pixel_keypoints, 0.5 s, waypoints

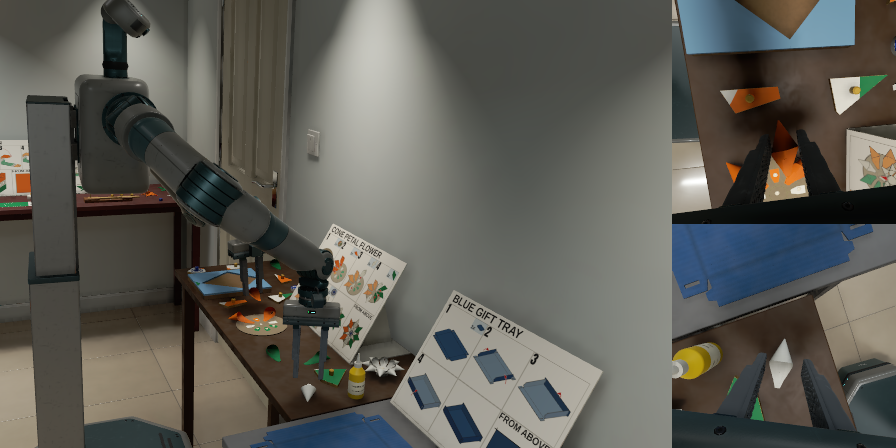R -64 346 1448, -6 99 13, -100 -6 -2, 47. L -257 203 1917, 1 96 30, 85 -16 51, 34. Camera 758, 7 -97 -25

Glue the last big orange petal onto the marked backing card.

R474645500 L412556478421609477408614480
